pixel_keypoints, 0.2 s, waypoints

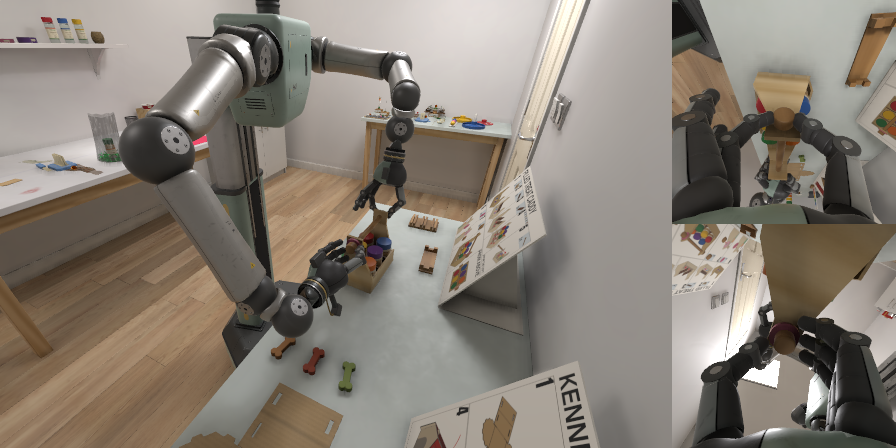R 34 66 728, 49 -44 75, -80 12 59, 35, tips 0 -27 145, 23 24 146, 0 26 147, -23 25 147. L 138 -36 881, -15 94 31, 86 27 -42, 18, tips 0 18 144, 23 -78 145, 0 -17 145, -23 -77 145. Base. Camera 566, 2 -86 -51

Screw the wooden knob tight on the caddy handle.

R487581499519531498507546502t500499500i500499500m500501500r500499500 L554420500550482504542479497t500471485i500500500m500541476r500500500 B500500500
